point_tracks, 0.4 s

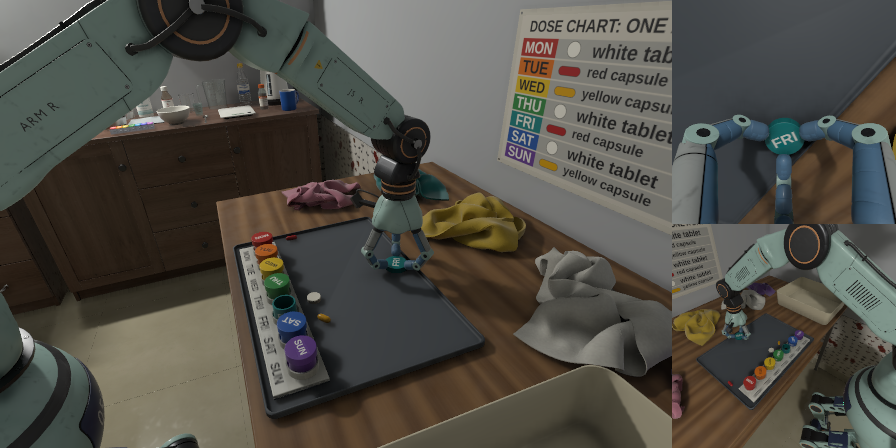R 117 77 735, 5 87 49, 92 -23 31, 37, tips 0 -27 133, 23 14 133, -23 13 133. Camera 1220, -6 -88 -48
0: (396.7, 207.9, 0.676)
1: (382.1, 266.4, 0.726)
2: (407.5, 258.7, 0.744)
3: (0.000, -0.027, 0.133)
4: (0.023, 0.014, 0.133)
5: (-0.023, 0.013, 0.133)

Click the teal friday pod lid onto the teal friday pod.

0: (389.2, 205.8, 0.663)
1: (378.3, 264.4, 0.715)
2: (397.6, 258.9, 0.728)
3: (0.000, -0.023, 0.132)
4: (0.017, 0.010, 0.130)
5: (-0.016, 0.010, 0.130)
